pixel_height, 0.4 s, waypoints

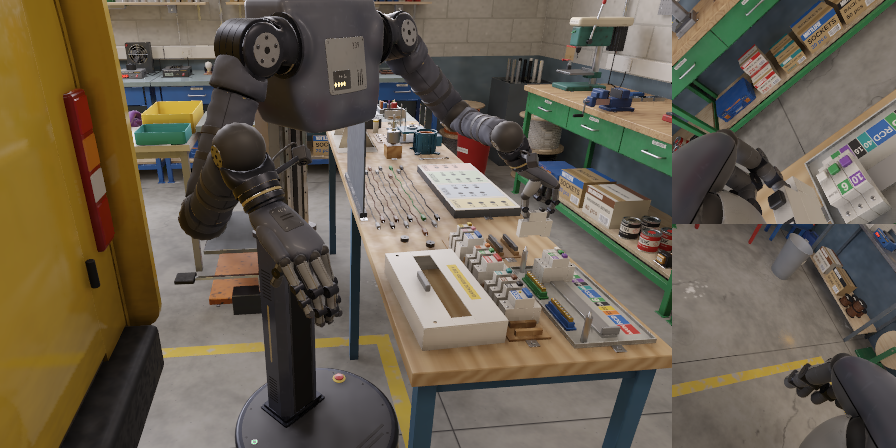R -47 381 599, 0 100 0, 73 0 -68, 96, tips 15 -12 123, 21 106 124, 4 106 125, -13 107 122, -28 104 102. L 506 489 1143, -1 100 2, -99 0 -11, 25, tips 15 -19 124, 15 -71 125, 6 -45 62, -10 -42 56, -22 -42 51. Base. Camera 664, 0 41 91, 100 0 0

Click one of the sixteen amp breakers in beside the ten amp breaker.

R303293283t500500500 L569232155499500499485t501483496i502517496m500501501r500501501l500500500
